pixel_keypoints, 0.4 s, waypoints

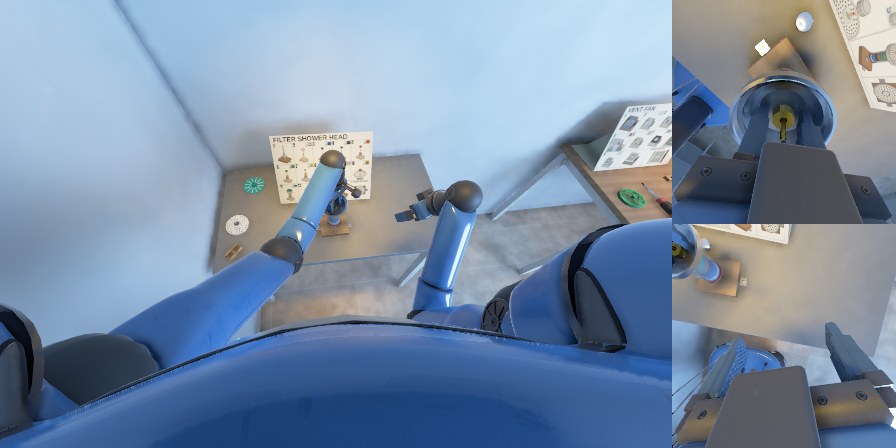R 245 -41 742, -20 9 98, 89 -40 22, 94. L -9 -73 878, 0 48 88, 65 -67 37, 35. Base. Camera 905, 0 -48 -88

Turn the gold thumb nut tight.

R598470500 L496440500495461503498479497 B500500500
